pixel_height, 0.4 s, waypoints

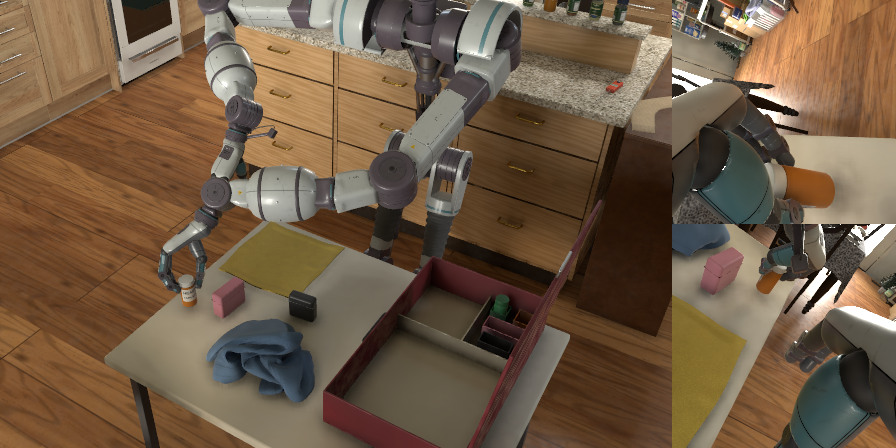R -291 1229 1745, 1 100 0, -52 0 -85, 119, tips 21 -14 152, 30 130 154, 6 130 155. L -375 1279 1430, 11 88 -46, 97 0 23, 32, tips 20 -29 153, 30 -83 155, 5 -81 154. Base. Camera 1360, 1 60 80, 100 -1 0

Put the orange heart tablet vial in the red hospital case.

R230197132i500500500m500500500 L202258164501497500485t501482496i500513496m500505498 B500500500
